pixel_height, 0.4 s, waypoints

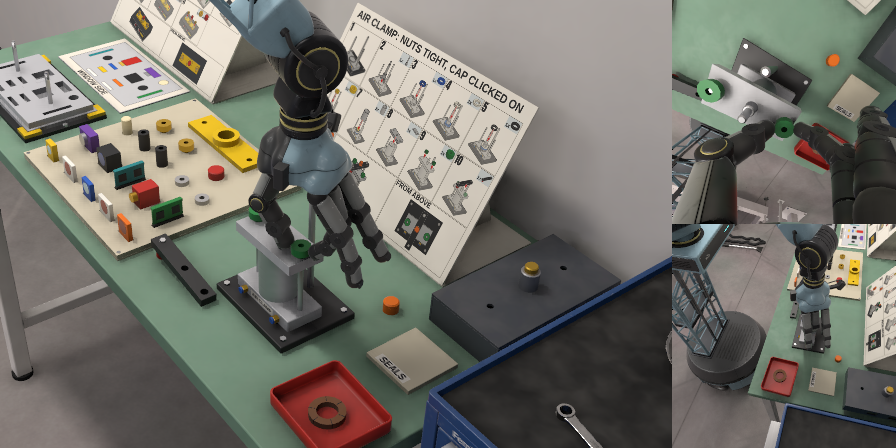R -16 826 1076, 0 100 0, 89 0 -45, 23, tips 0 -24 175, 30 105 172, 0 23 178, -30 94 176. Base. Camera 981, 2 60 80, 100 -4 0

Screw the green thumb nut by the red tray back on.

R300240155500418500502t500499500i500501499m500501499r500502499 B500500500
